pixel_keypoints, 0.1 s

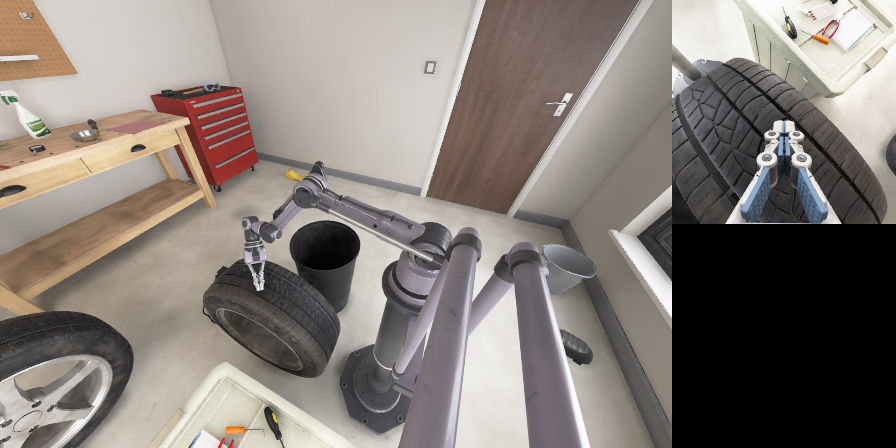R -288 231 844, 11 99 9, -93 13 -35, 0. Camera 1396, 0 -76 -64

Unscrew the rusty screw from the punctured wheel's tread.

R421541506428587503418590499
